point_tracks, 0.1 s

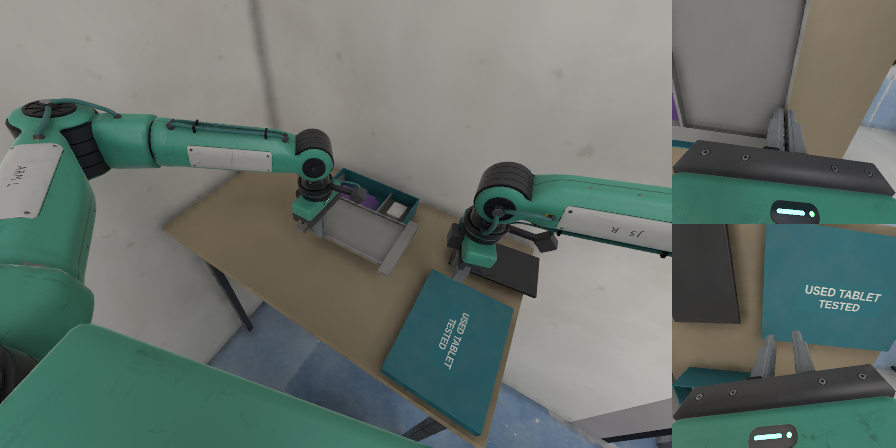R 248 93 575, 0 67 74, -29 71 -64, 21. L -37 16 662, 2 67 74, -55 63 -55, 3. Base. Head 17 48. Camera 1401, 0 -67 -74
0: (479.8, 230.2, 0.486)
1: (457.4, 260.5, 0.588)
2: (457.2, 277.1, 0.562)
10: (315.6, 190.9, 0.573)
11: (316.3, 232.9, 0.656)
12: (322.1, 226.5, 0.668)
base: (0.000, 0.000, 0.000)
head: (0.299, 0.836)

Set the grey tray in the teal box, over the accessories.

0: (480.0, 230.3, 0.485)
1: (457.5, 260.6, 0.588)
2: (457.3, 277.2, 0.561)
10: (321.2, 174.8, 0.608)
11: (322.5, 216.0, 0.692)
12: (328.0, 210.1, 0.704)
